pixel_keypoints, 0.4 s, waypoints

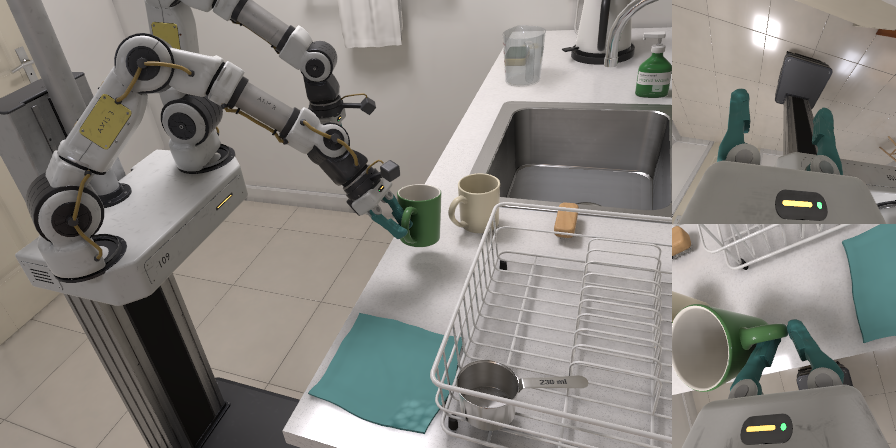R 115 5 1006, 67 73 14, -46 55 -70, 9. L -4 -150 1196, 15 82 55, -41 56 -72, 72. Camera 690, -15 -82 -55

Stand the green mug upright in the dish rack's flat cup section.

R550377337605459338601470342 L488311500488407500506376500
